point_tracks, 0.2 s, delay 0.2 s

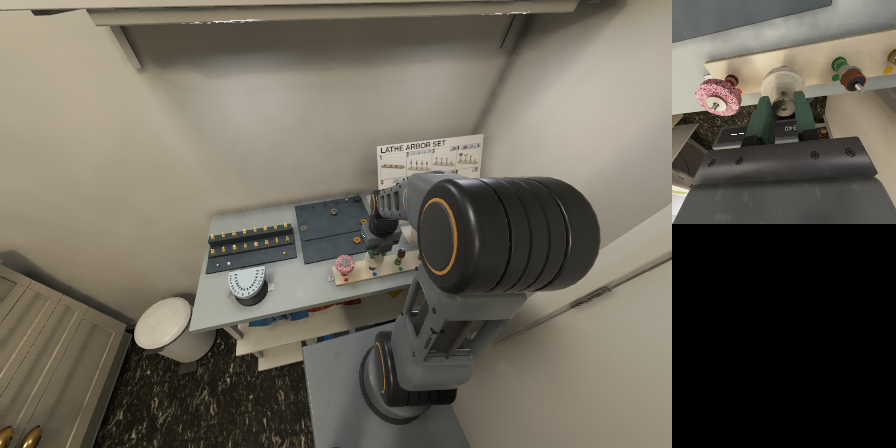R 120 79 668, 0 66 75, 97 -18 16, 26. Base. Camera 664, 0 -67 -75
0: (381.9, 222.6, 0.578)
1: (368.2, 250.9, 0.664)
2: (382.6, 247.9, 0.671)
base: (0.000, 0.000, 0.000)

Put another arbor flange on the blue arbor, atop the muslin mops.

0: (381.1, 226.1, 0.588)
1: (371.7, 252.7, 0.676)
2: (378.0, 251.4, 0.679)
